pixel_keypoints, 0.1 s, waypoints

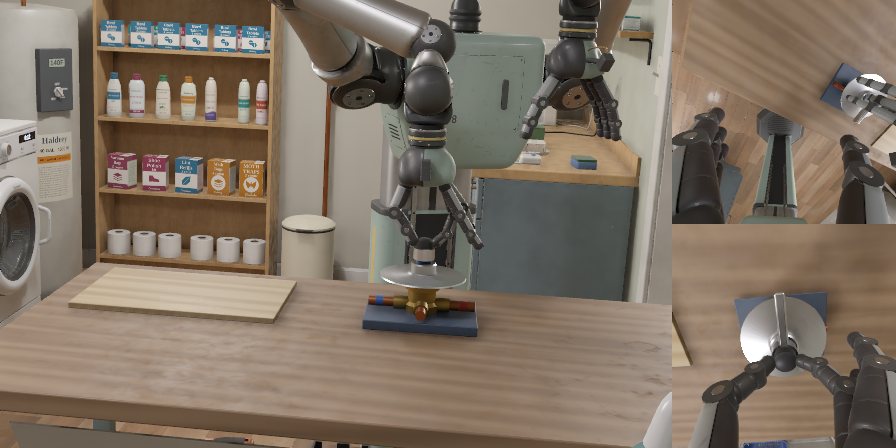R 141 21 1598, -1 98 22, 99 4 -11, 21, tips 0 -18 144, 23 77 145, 0 20 146, -23 85 142. L 382 -155 1638, -4 97 23, -96 3 -27, 126, tips 0 76 145, 23 -74 147, 0 -74 147, -23 -74 147. Base. Camera 1393, 4 -97 -22

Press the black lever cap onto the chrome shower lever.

R589406500572516500600517500t500498500i500500500m500501500r500501499 L737248500690358500769358500 B500500500
